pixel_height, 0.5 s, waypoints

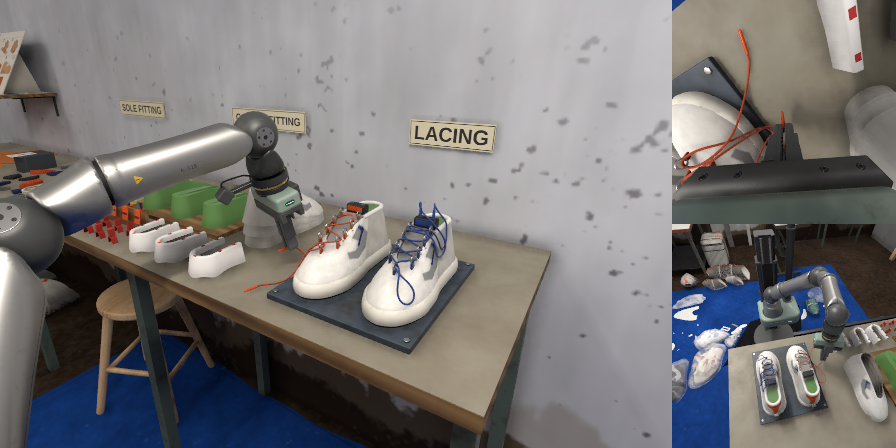R -92 320 730, 20 97 16, -58 -2 82, 3. Base. Camera 374, 0 36 93, 100 0 0

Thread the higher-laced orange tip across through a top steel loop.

R319204135524471478497 B500500500
